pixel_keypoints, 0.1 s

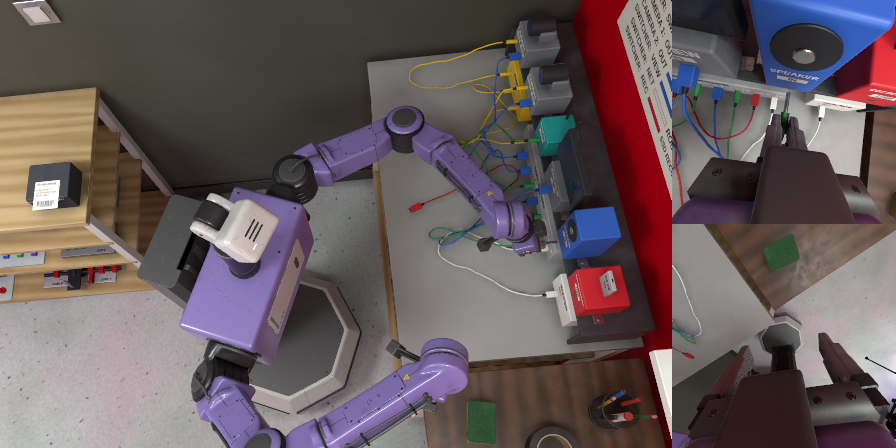R 192 309 1177, 7 36 93, -31 90 -32, 94. L 481 44 1422, 58 25 78, 7 93 -36, 11. Base. Camera 1528, -7 -35 -93

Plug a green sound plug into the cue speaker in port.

R601720500 L683507501701531502699520500 B500500500
